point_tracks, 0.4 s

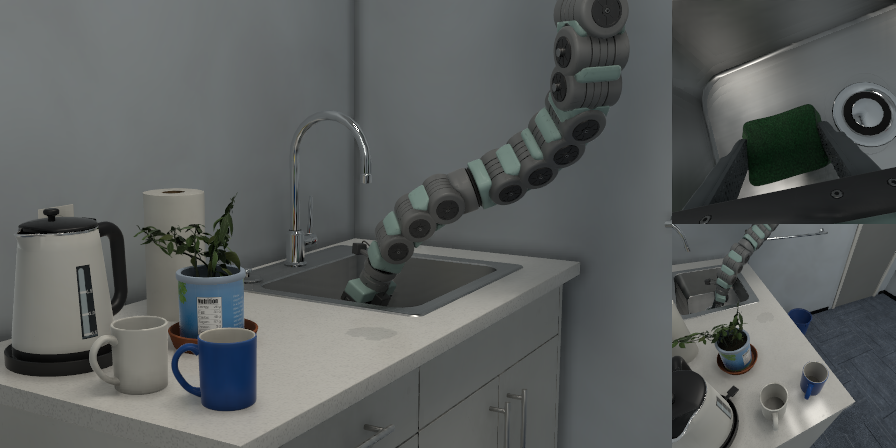R 25 236 2013, -37 81 46, 66 -12 74, 75. Base. Camera 1360, 0 -99 -16
0: (368.2, 290.3, 1.958)
1: (331.8, 339.1, 1.978)
2: (360.8, 329.8, 2.048)
base: (0.000, 0.000, 0.000)

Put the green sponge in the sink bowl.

0: (363.7, 305.3, 1.969)
1: (322.6, 355.3, 1.977)
2: (361.1, 342.3, 2.071)
